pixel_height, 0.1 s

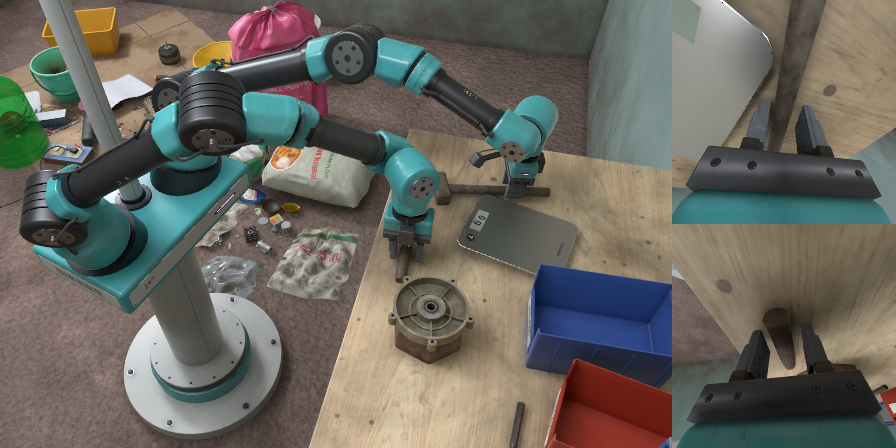R 117 990 790, -2 99 -14, 98 -1 -21, 42. L 371 990 971, -2 100 1, 6 -1 100, 34. Camera 1016, -2 75 66, 100 3 0

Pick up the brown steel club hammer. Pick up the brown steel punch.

R405253017501500500500 L511189015
